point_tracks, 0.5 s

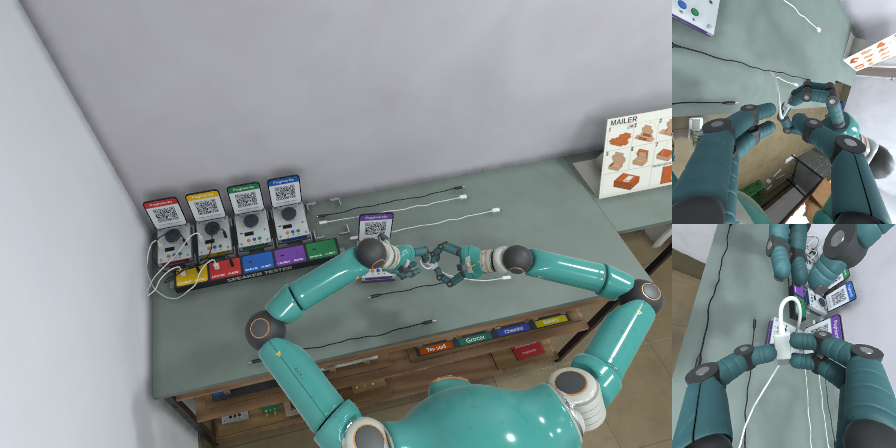R 275 116 1335, -78 11 61, -20 -98 -7, 11, tips 0 -16 129, 12 13 130, -12 13 130. L 226 107 1277, 62 17 77, 66 -64 -39, 17, tips 0 18 146, 12 -17 146, -12 -17 147. Base. Camera 1388, -1 -59 -80
0: (473.0, 261.1, 1.262)
1: (433.2, 269.3, 1.336)
2: (431.1, 258.5, 1.334)
3: (0.000, -0.016, 0.129)
4: (0.012, 0.013, 0.130)
5: (-0.012, 0.013, 0.130)
10: (395.5, 257.6, 1.185)
11: (423.4, 258.3, 1.270)
12: (413.4, 266.6, 1.285)
13: (0.000, 0.018, 0.146)
14: (0.012, -0.017, 0.146)
15: (-0.012, -0.017, 0.147)
base: (0.000, 0.000, 0.000)

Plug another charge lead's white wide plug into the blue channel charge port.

0: (472.9, 261.1, 1.261)
1: (432.7, 267.3, 1.335)
2: (431.5, 260.5, 1.334)
3: (0.000, -0.013, 0.128)
4: (0.012, 0.010, 0.129)
5: (-0.012, 0.010, 0.128)
10: (398.3, 257.6, 1.199)
11: (424.4, 258.1, 1.287)
12: (414.5, 266.8, 1.300)
15: (-0.012, -0.017, 0.146)
